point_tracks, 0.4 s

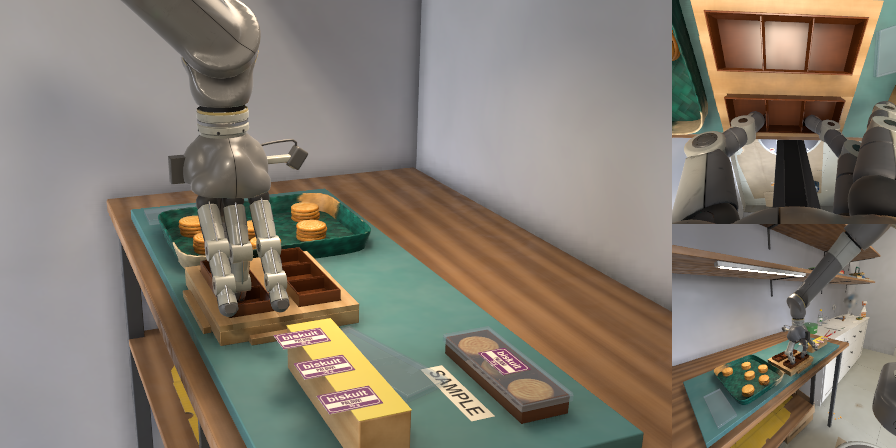R -131 60 1055, 0 95 32, 34 30 -89, 56, tips 0 -39 176, 30 117 163, 0 40 178, -30 126 155. Base. Camera 467, 0 -95 -33
0: (224.3, 177.3, 1.017)
1: (221.4, 261.2, 1.089)
2: (235.7, 282.9, 1.021)
3: (0.000, -0.039, 0.176)
4: (0.030, 0.117, 0.163)
5: (0.000, 0.040, 0.178)
6: (-0.030, 0.126, 0.155)
base: (0.000, 0.000, 0.000)

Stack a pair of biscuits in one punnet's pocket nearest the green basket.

0: (224.0, 169.4, 1.014)
1: (220.8, 253.7, 1.088)
2: (235.8, 276.0, 1.017)
3: (0.000, -0.042, 0.176)
4: (0.030, 0.122, 0.159)
5: (0.000, 0.041, 0.178)
6: (-0.030, 0.125, 0.156)
